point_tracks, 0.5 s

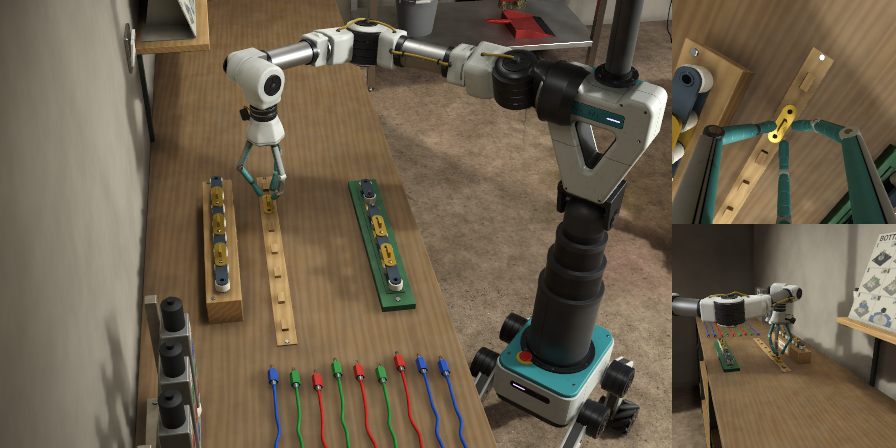R -157 -76 1952, 0 79 61, 99 -9 11, 25, tips 0 -19 199, 17 10 199, -17 10 200. Base. Camera 1185, 0 -79 -61
0: (265.0, 146.7, 1.878)
1: (257.9, 191.1, 1.949)
2: (277.4, 189.4, 1.955)
3: (0.000, -0.019, 0.199)
4: (0.017, 0.010, 0.199)
5: (-0.017, 0.010, 0.200)
base: (0.000, 0.000, 0.000)

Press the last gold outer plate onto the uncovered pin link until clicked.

0: (265.8, 155.0, 1.892)
1: (261.1, 198.6, 1.963)
2: (275.8, 197.3, 1.967)
3: (0.000, -0.016, 0.199)
4: (0.012, 0.007, 0.198)
5: (-0.012, 0.007, 0.199)
